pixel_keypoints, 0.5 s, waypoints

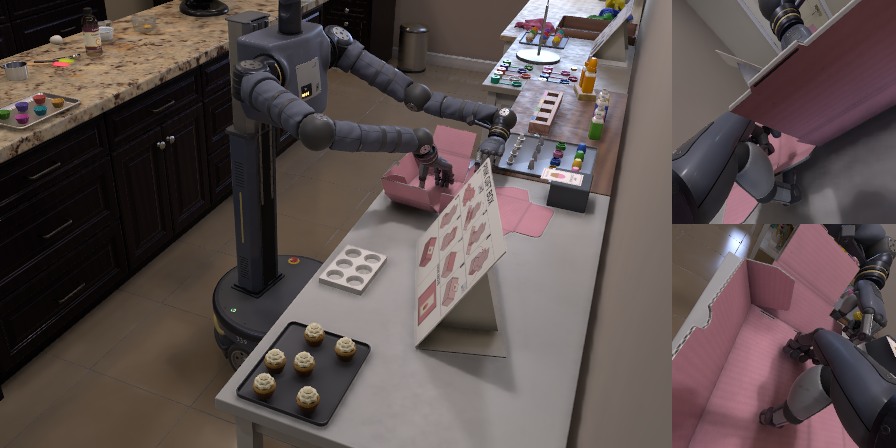R 284 -108 2030, -1 85 52, 64 -40 66, 84, tips 16 -3 124, 21 97 125, 4 96 125, -13 97 122, -28 97 106. L 439 -144 2071, -22 97 13, 39 -3 92, 28, tips 16 -16 107, 17 -76 107, 6 -43 74, -10 -40 66, -22 -39 60. Base. Camera 964, 3 -86 -52

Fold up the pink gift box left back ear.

R595399505581462502601443506t496500500i500500500m501509501r500500499l500500500 L643377461637433471634437475t500499500i500499500m500500500r500500500l501500500 B500500500
